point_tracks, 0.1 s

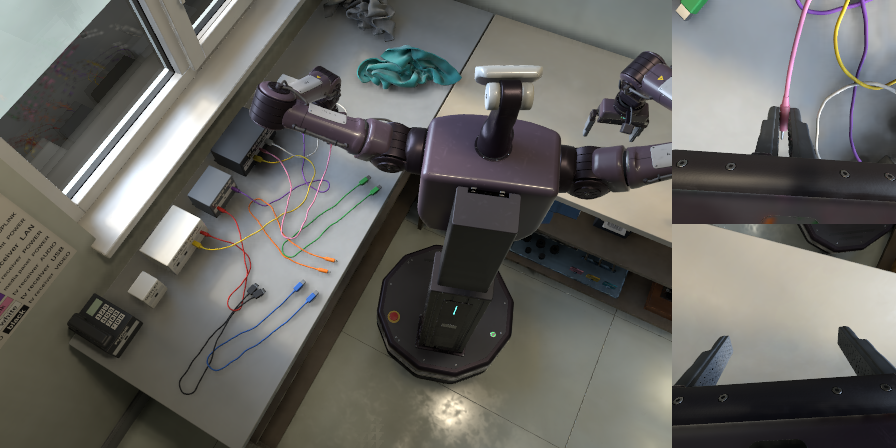R 751 -248 1519, 8 43 90, -98 -15 16, 110. L -15 -268 1762, 8 42 90, -99 -5 12, 9. Base. Camera 1561, -8 -42 -90
0: (625.2, 106.1, 1.411)
1: (633.2, 135.9, 1.509)
2: (583.4, 130.1, 1.529)
10: (326.7, 116.5, 1.654)
11: (326.0, 138.8, 1.764)
12: (334.8, 139.1, 1.761)
base: (0.000, 0.000, 0.000)

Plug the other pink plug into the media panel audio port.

0: (625.3, 106.1, 1.411)
1: (633.3, 136.0, 1.509)
2: (583.4, 130.1, 1.529)
10: (319.0, 106.9, 1.665)
11: (320.0, 130.3, 1.774)
12: (326.1, 128.9, 1.774)
